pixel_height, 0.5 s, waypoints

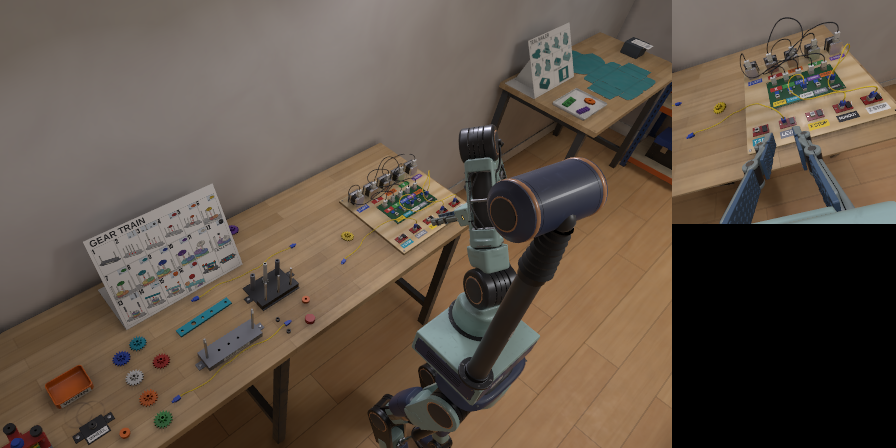R 486 1242 1297, -44 75 49, 75 1 66, 32. Base. Camera 1384, 7 71 70, 100 -9 0

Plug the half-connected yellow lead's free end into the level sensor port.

R426215137453521467501
